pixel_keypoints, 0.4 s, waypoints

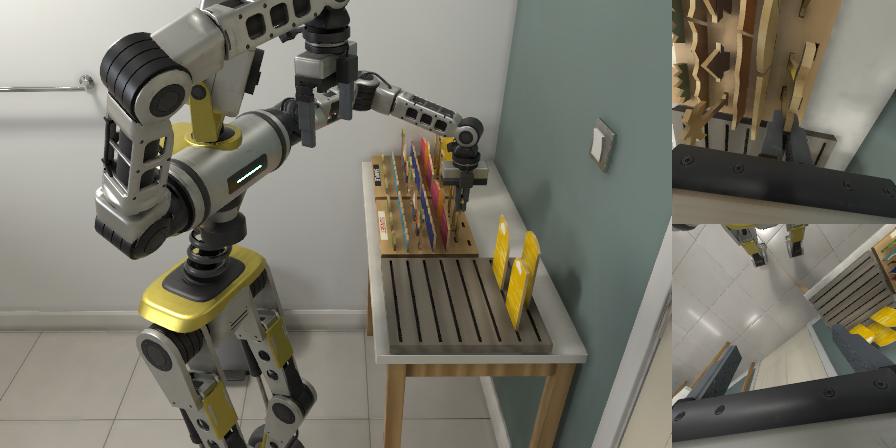R -12 -157 936, 1 84 54, 48 -48 74, 110. L 326 -47 1549, 1 84 54, 100 -1 -1, 6. Base. Camera 927, -1 -84 -54

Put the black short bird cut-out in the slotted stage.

R490238500 L627412500625473500618473500 B500500500
